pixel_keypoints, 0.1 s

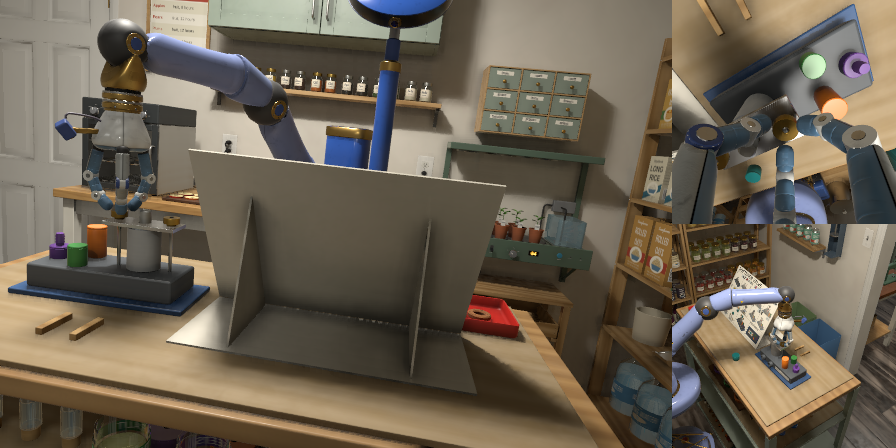R -357 -34 778, -11 98 19, -44 -22 87, 28, tips 0 -22 147, 18 12 146, -19 12 147. Base. Camera 313, 11 -98 -18

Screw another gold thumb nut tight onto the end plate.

R287358501295472509277463492t500500500i501500500m499499500 B500500500
